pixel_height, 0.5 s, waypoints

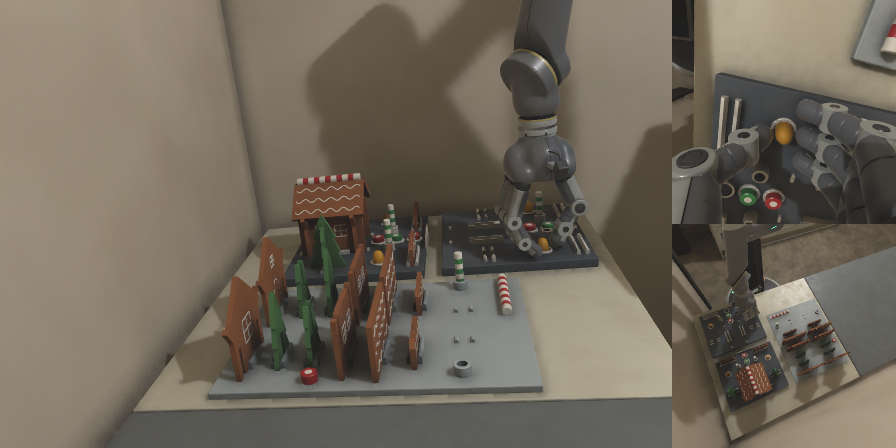R 295 405 1048, 0 100 0, -100 0 -2, 23, tips 0 -24 175, 30 21 177, 0 22 178, -30 21 177. Base. Camera 446, -4 30 95, 99 13 0

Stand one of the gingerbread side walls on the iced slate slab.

R530219081500502501501t500500500i500500500m500500500r500500500 B500500500
